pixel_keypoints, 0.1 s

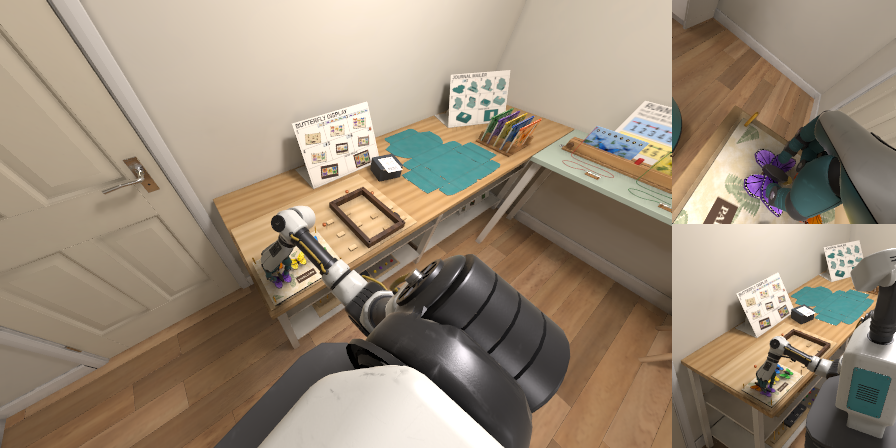R -183 168 765, -1 67 74, -83 41 -38, 14, tips 15 27 124, 15 68 126, 6 43 71, -10 40 65, -22 39 59. Base. Head -46 49. Camera 739, 0 -66 -75

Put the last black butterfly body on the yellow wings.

R437544499449570501438580496t500498500i500501500m500500502r500500500l500500500 B500500500
